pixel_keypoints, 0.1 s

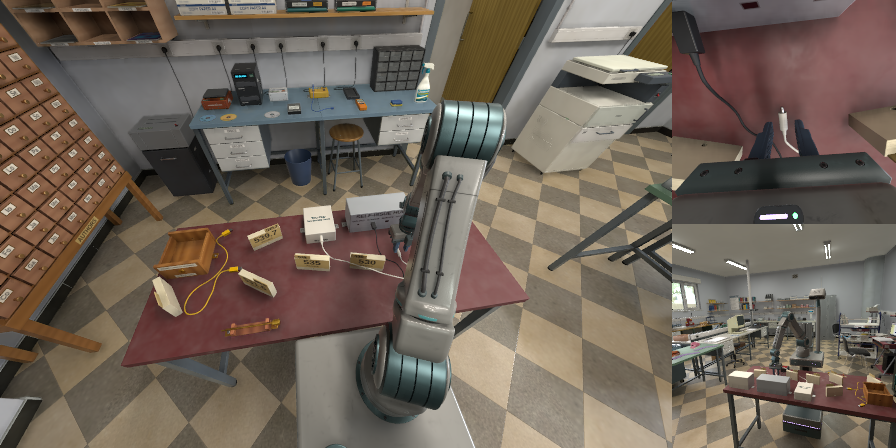R 243 92 845, 0 66 75, 99 -11 10, 30. Base. Head -9 49. Camera 731, 0 -66 -75

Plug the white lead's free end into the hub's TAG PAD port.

R569509518556540516568538516 B500500500
